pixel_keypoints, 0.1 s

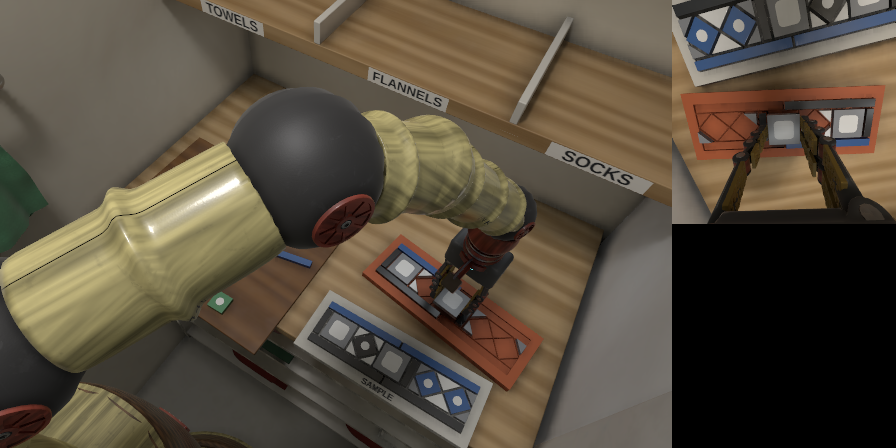R 225 137 872, -4 56 83, -74 -57 35, 52. Base. Camera 845, 3 -56 -83

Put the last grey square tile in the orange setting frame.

R634562505630625505601591503 B500500500
